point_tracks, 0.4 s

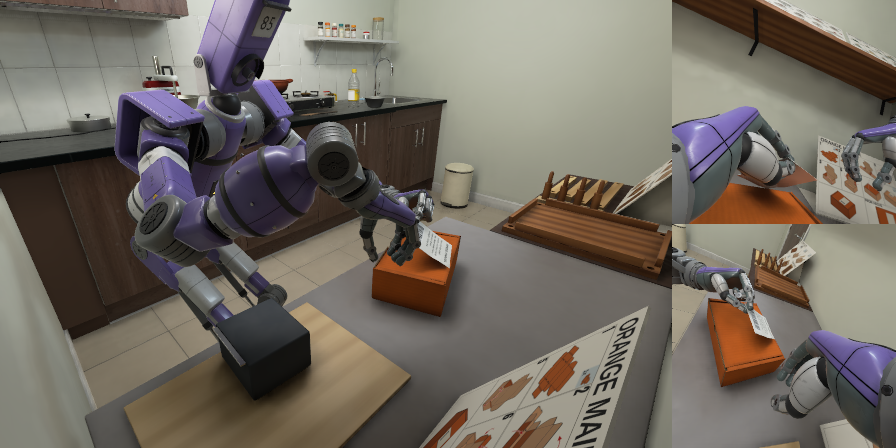R 84 51 609, -2 86 50, 95 -13 27, 20, tips 15 29 124, 21 65 125, 4 65 125, -12 66 122. L 178 -5 770, -13 62 -77, -77 42 47, 0, tips 18 -42 123, 21 -51 125, 6 -45 62, -10 -43 56. Base. Camera 1238, 0 -90 -43
0: (389.5, 190.1, 0.549)
1: (372.0, 253.9, 0.603)
2: (393.0, 250.3, 0.614)
3: (0.015, 0.029, 0.124)
4: (0.021, 0.065, 0.125)
5: (0.004, 0.065, 0.125)
6: (-0.012, 0.066, 0.122)
10: (412.6, 191.4, 0.862)
11: (410.9, 222.7, 0.774)
12: (418.8, 218.9, 0.765)
13: (0.018, -0.042, 0.123)
14: (0.021, -0.051, 0.125)
15: (0.006, -0.045, 0.062)
16: (-0.010, -0.043, 0.056)
base: (0.000, 0.000, 0.000)

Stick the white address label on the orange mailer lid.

0: (389.5, 190.2, 0.549)
1: (372.0, 254.0, 0.603)
2: (392.9, 250.4, 0.614)
10: (405.1, 202.0, 0.903)
11: (402.7, 233.0, 0.815)
12: (410.1, 229.4, 0.805)
13: (0.023, -0.054, 0.118)
14: (0.020, -0.037, 0.118)
